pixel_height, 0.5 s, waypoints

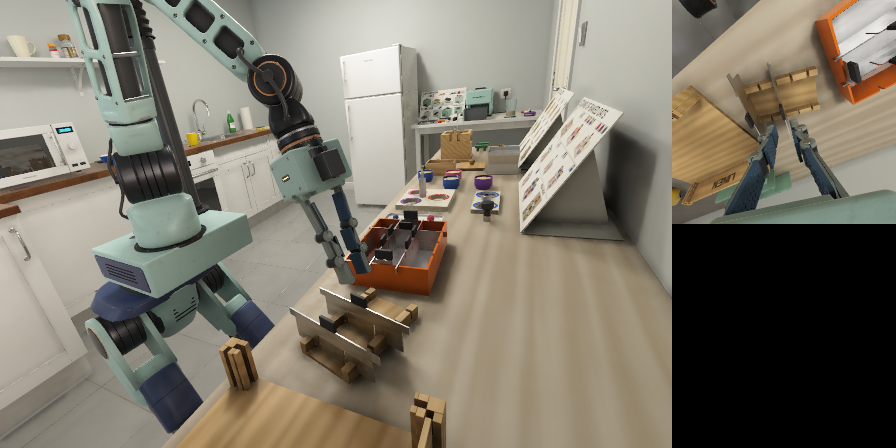R -7 239 429, 27 93 -26, 70 0 72, 24. Base. Camera 366, -5 37 93, 99 13 0

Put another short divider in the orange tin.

R354294075500500500500 B500500500
